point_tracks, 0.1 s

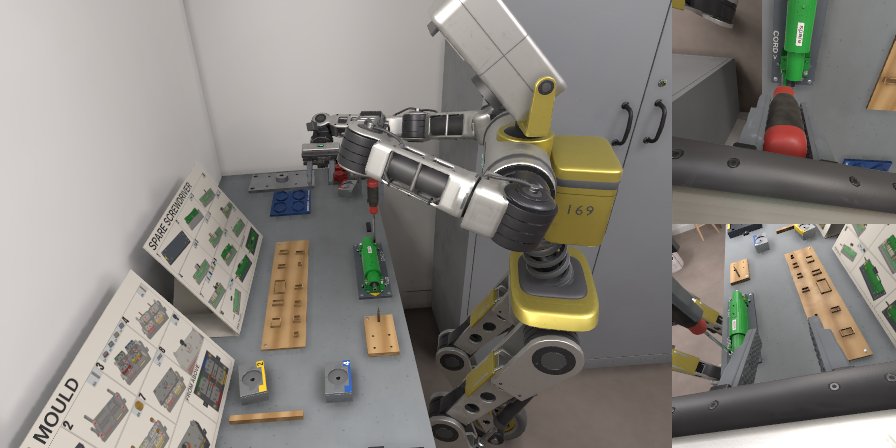R -45 -125 1291, -1 86 -50, -100 3 8, 50. L 100 -69 1217, 7 85 52, -99 -1 14, 29. Base. Camera 758, -7 -85 -52
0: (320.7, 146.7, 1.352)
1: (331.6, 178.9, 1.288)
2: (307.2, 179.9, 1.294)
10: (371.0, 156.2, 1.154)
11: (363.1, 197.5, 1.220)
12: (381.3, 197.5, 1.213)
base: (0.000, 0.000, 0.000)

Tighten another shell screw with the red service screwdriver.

0: (320.6, 146.7, 1.352)
1: (331.6, 178.9, 1.289)
2: (307.1, 179.9, 1.294)
10: (370.9, 156.8, 1.156)
11: (365.5, 196.1, 1.230)
12: (378.6, 200.0, 1.207)
